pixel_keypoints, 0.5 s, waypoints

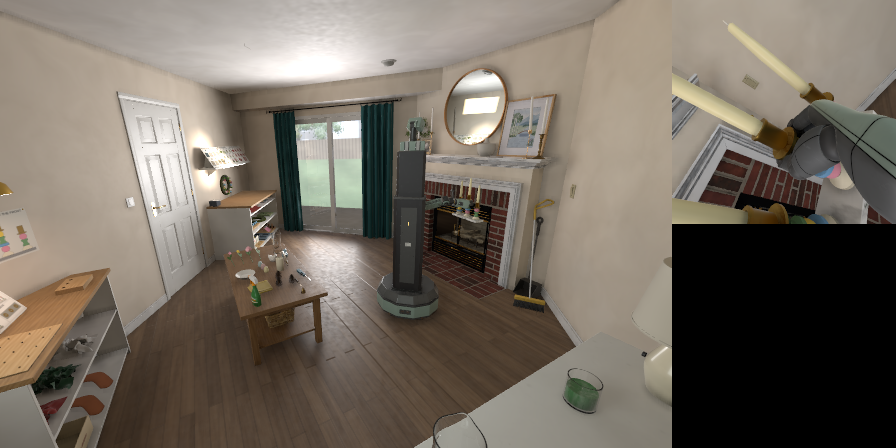R 1233 -210 2595, 71 -14 69, 68 39 -62, 0, tips 18 52 146, 29 68 149, 8 66 147, -14 52 67. Base. Camera 853, -4 -96 -29

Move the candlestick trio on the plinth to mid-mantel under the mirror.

R626465499630463499632464499t503513495i499493497m499495497r500500500 B522500500
